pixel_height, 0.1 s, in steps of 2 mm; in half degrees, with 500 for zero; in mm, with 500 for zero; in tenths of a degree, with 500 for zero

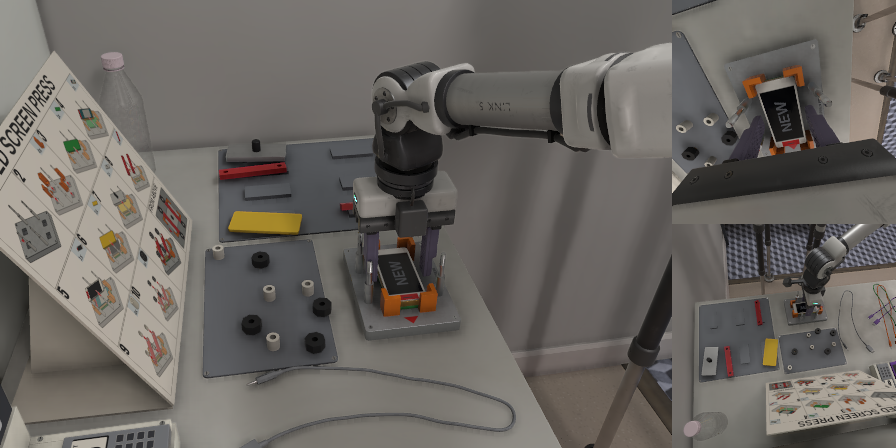R 78 479 598, 0 100 0, 99 0 16, 57. Base. Camera 1268, 0 57 82, 100 0 0

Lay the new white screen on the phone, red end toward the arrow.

R398265395 B500500500
